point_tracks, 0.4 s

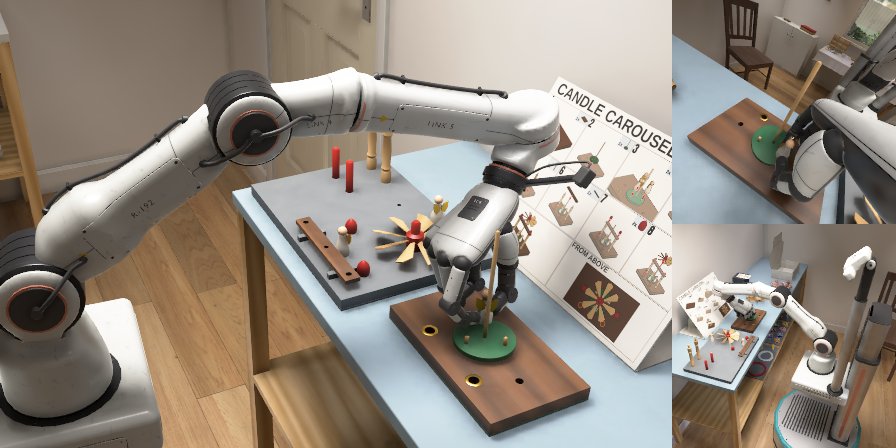R 211 139 1193, 12 93 35, -82 29 -50, 8, tips 25 45 154, 25 84 156, 9 64 89, -14 61 80, -31 59 72. Base. Camera 1609, 0 -85 -53
0: (475.6, 242.8, 1.151)
1: (487.7, 315.9, 1.200)
2: (473.4, 322.7, 1.186)
3: (0.025, 0.045, 0.154)
4: (0.025, 0.084, 0.156)
5: (0.009, 0.064, 0.089)
6: (-0.014, 0.061, 0.080)
7: (-0.031, 0.059, 0.072)
base: (0.000, 0.000, 0.000)

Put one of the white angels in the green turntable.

0: (475.2, 245.6, 1.154)
1: (485.3, 319.5, 1.200)
2: (475.2, 324.3, 1.190)
3: (0.025, 0.050, 0.152)
4: (0.026, 0.079, 0.154)
